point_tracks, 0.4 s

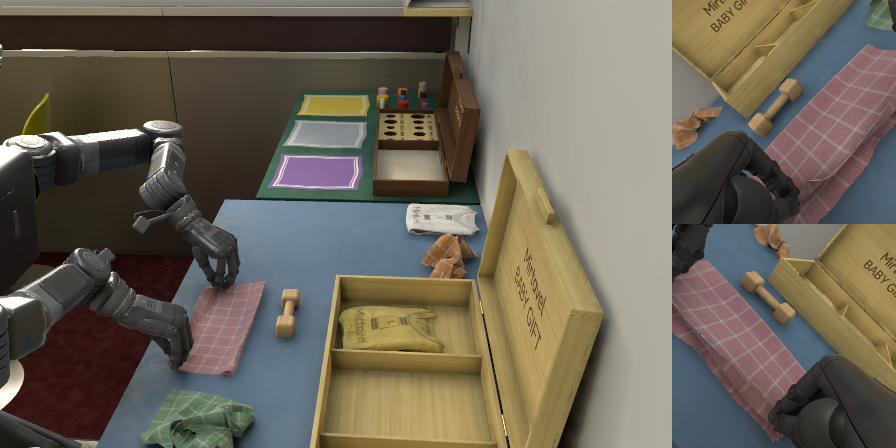R -283 229 1149, 11 87 48, 98 -17 9, 0, tips 13 47 124, 22 49 125, 2 49 127, -13 47 122, -27 49 110. L -239 124 1344, 10 90 43, -91 -9 41, 0, tips 15 -39 125, 21 -48 125, 6 -53 127, -13 -47 122, -28 -49 109. Base. Camera 1561, -1 -88 -47
0: (157.7, 297.6, 1.091)
1: (168.0, 354.5, 1.148)
2: (179.5, 352.4, 1.150)
3: (0.013, 0.047, 0.124)
4: (0.022, 0.049, 0.125)
5: (0.002, 0.049, 0.127)
6: (-0.013, 0.047, 0.122)
7: (-0.027, 0.049, 0.110)
10: (207.9, 231.0, 1.293)
11: (214.7, 282.6, 1.348)
12: (222.9, 283.8, 1.340)
13: (0.015, -0.039, 0.125)
14: (0.021, -0.048, 0.125)
15: (0.006, -0.053, 0.127)
16: (-0.013, -0.047, 0.122)
17: (-0.028, -0.049, 0.109)
base: (0.000, 0.000, 0.000)

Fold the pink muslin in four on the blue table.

0: (157.4, 298.5, 1.091)
1: (167.6, 355.5, 1.148)
2: (179.2, 353.3, 1.150)
3: (0.019, 0.076, 0.108)
4: (0.019, 0.032, 0.117)
5: (0.005, 0.037, 0.121)
6: (-0.013, 0.046, 0.122)
7: (-0.027, 0.050, 0.110)
10: (207.6, 231.7, 1.294)
11: (214.4, 283.2, 1.349)
12: (222.6, 284.5, 1.341)
13: (0.019, -0.074, 0.107)
14: (0.019, -0.030, 0.116)
15: (0.005, -0.041, 0.121)
16: (-0.013, -0.048, 0.122)
17: (-0.027, -0.049, 0.109)
